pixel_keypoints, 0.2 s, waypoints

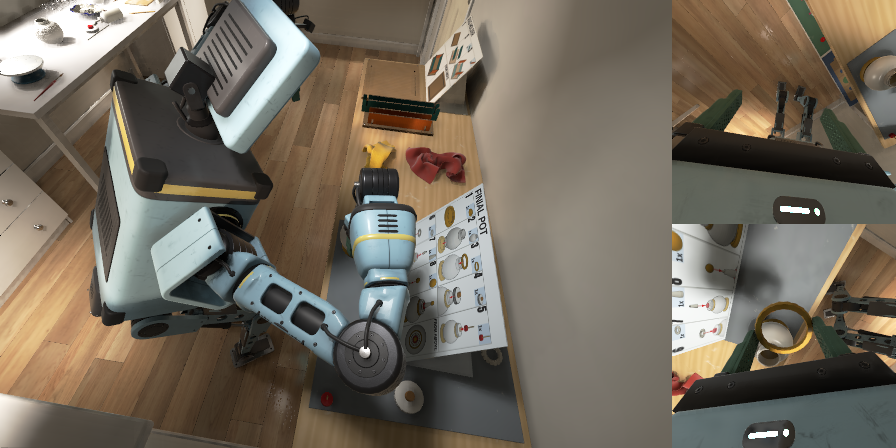R 74 50 771, -4 59 81, -88 36 -30, 76. L -138 -388 873, -5 59 81, 48 72 -50, 110. Base. Camera 853, 5 -59 -81

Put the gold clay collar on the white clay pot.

R527490523536523519506542522 L446224500 B500500500
